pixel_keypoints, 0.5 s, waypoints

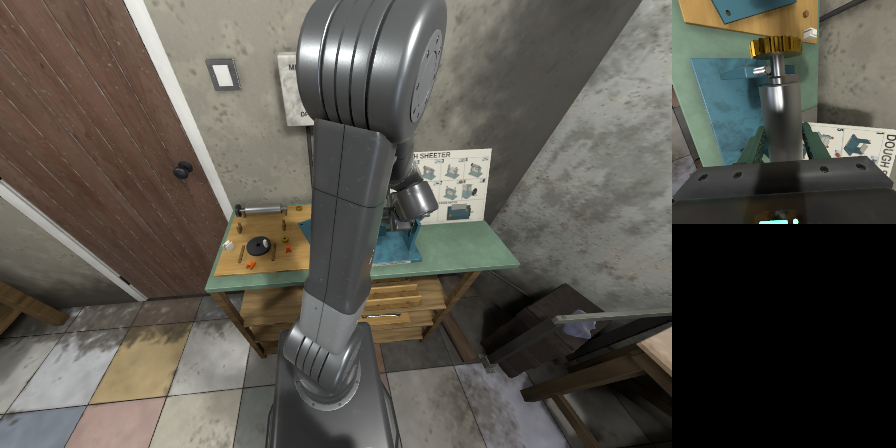R 176 -22 747, -7 13 99, -9 -99 12, 49. Base. Head -5 44. Camera 684, 0 -71 -70

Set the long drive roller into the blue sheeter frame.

R561495545551515540548490537 B500500500
